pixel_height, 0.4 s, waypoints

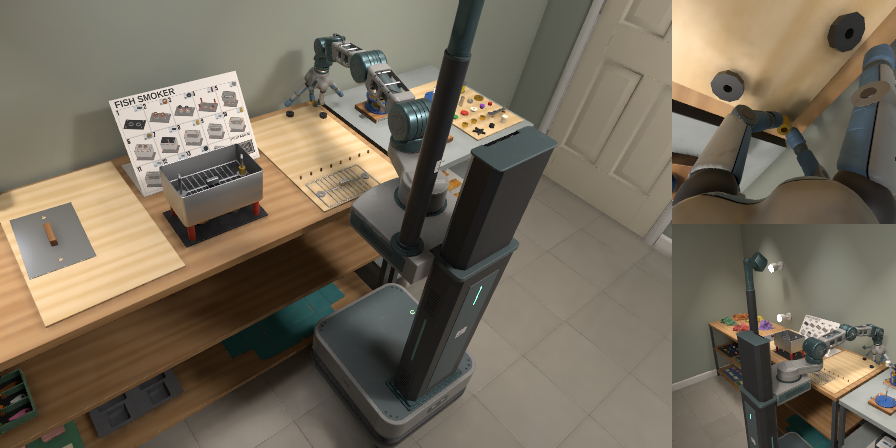R 4 1023 1814, -11 97 21, -45 -24 86, 12, tips 0 -15 156, 119 0 142, 0 17 157, -120 0 141. Base. Camera 1063, 6 68 73, 100 -9 0

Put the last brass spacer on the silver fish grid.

R312095084500498500488t500513493i489500508m500480488r512500509 B500500500
